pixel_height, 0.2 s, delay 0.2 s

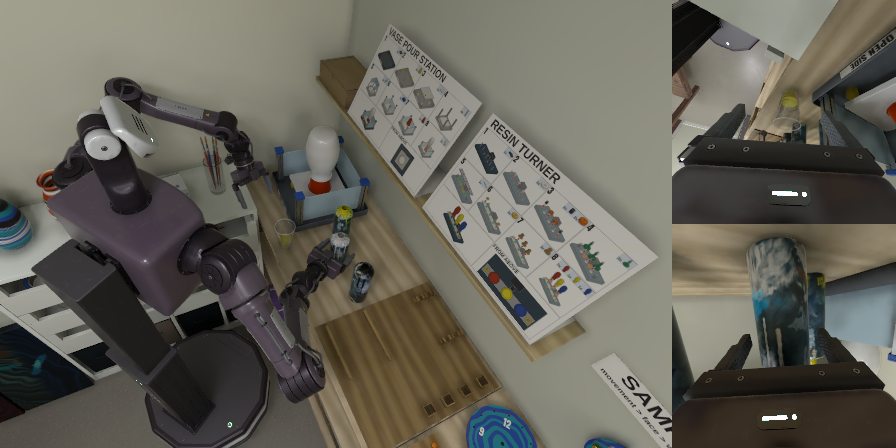R 112 1071 751, 54 26 80, -83 0 56, 95. L -189 1012 916, 32 86 -39, 68 8 73, 110. Base. Camera 1174, 7 78 63, 100 -9 0

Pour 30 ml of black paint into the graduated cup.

R330260124498505500500 L257197162 B500500500
